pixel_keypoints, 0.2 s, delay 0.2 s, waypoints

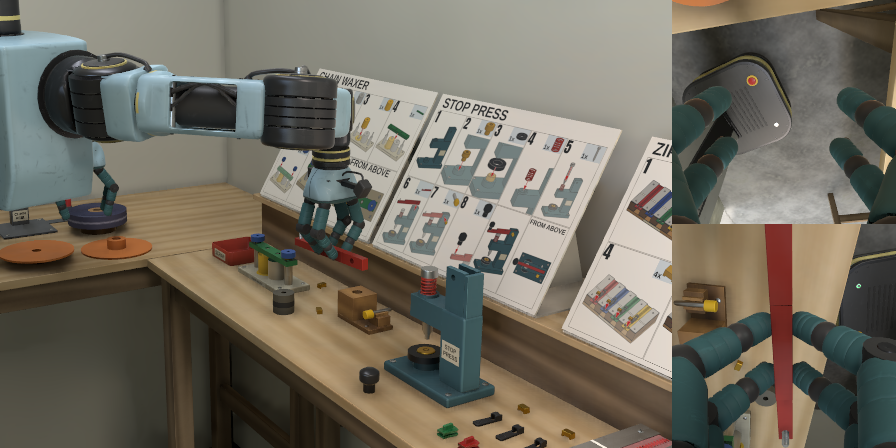R -8 38 1583, 0 96 27, -79 17 -59, 7, tips 18 -12 129, 19 11 129, -19 11 129, -19 -12 129. L -484 -30 1921, -1 96 27, 92 -10 37, 62, tips 19 39 131, 19 -39 131, -19 -39 131, -19 40 131. Base. Camera 1432, 1 -96 -27

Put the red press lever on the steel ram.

R524396471529508470518510473t500508497i500486493m500486494r500514494 L246385500274473501227479499t500500500i500500500m500500500r500500500 B500501500
